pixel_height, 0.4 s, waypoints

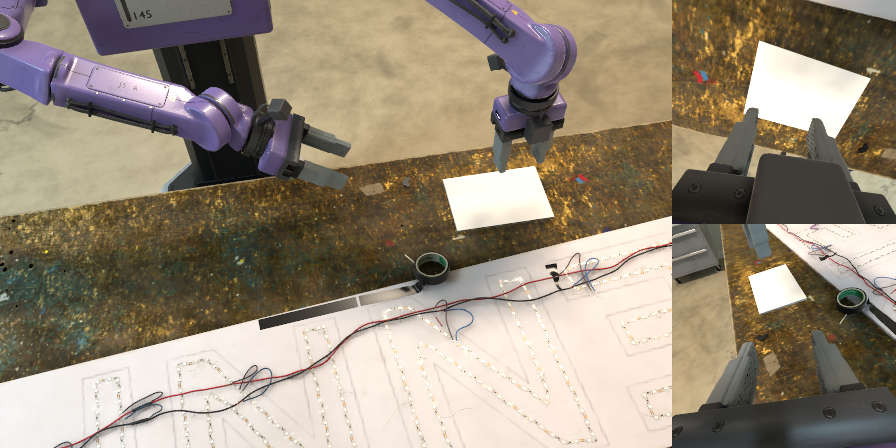R -53 872 750, 88 47 -7, -8 0 -100, 56. L 230 885 760, 0 100 -1, -97 0 -25, 53. Camera 978, -5 81 59, 100 7 0

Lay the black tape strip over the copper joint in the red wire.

R338163105 L518148105501500500500
